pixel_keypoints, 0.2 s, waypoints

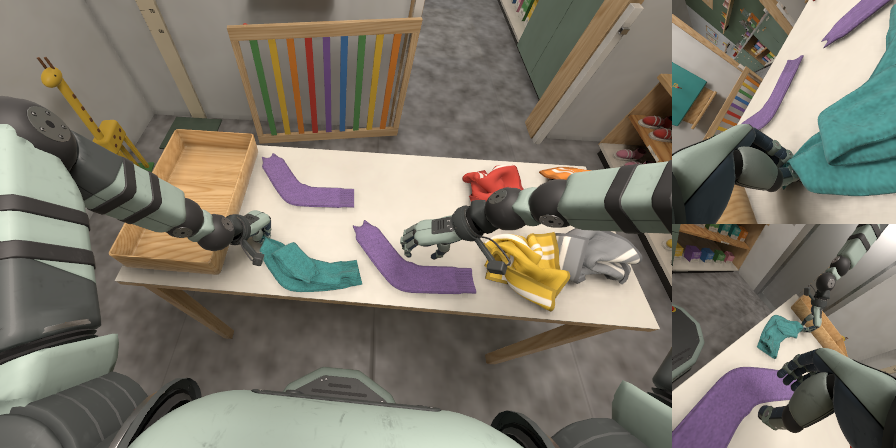R 184 64 645, -1 53 85, -98 -15 8, 40, tips 13 13 104, 18 65 105, 4 66 105, -11 66 102. L -182 36 765, -2 52 86, -41 78 -48, 0, tips 13 -30 105, 19 -43 106, 3 -41 106, -11 -39 103. Base. Head 5 58. Camera 685, 0 -53 -85

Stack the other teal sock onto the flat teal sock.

R601499500596546500571539499t500500500i500500500m500500500r500500500 L418476485424519489429510489t504467483i496521489m501512493r500500500 B500500500
